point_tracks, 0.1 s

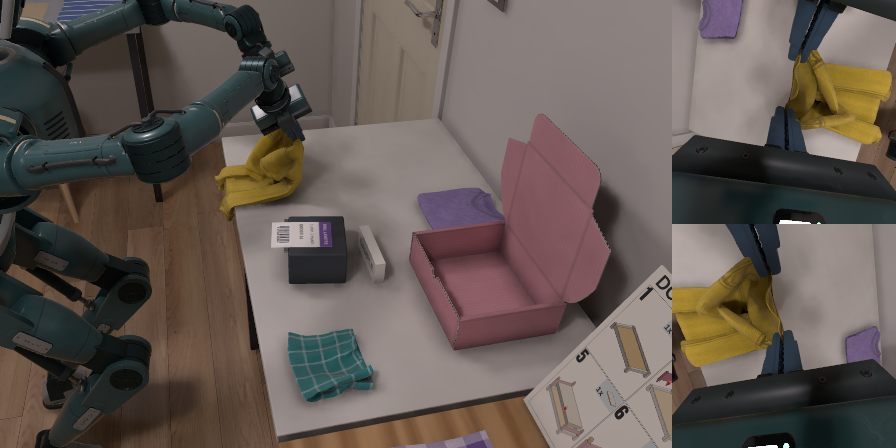R -83 -188 1349, 29 44 85, 89 -45 -8, 3. L -107 -254 1407, 44 83 35, -89 44 8, 2. Base. Camera 830, 3 -79 -61
0: (275.6, 101.4, 1.247)
1: (291.7, 137.7, 1.350)
2: (301.3, 132.8, 1.348)
10: (261.3, 60.2, 1.365)
11: (282.7, 111.7, 1.408)
12: (291.5, 107.2, 1.406)
base: (0.000, 0.000, 0.000)

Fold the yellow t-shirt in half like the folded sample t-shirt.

0: (282.7, 100.1, 1.249)
1: (297.1, 137.0, 1.352)
2: (307.9, 131.5, 1.350)
10: (269.1, 58.9, 1.368)
11: (289.4, 110.6, 1.410)
12: (298.2, 106.3, 1.409)
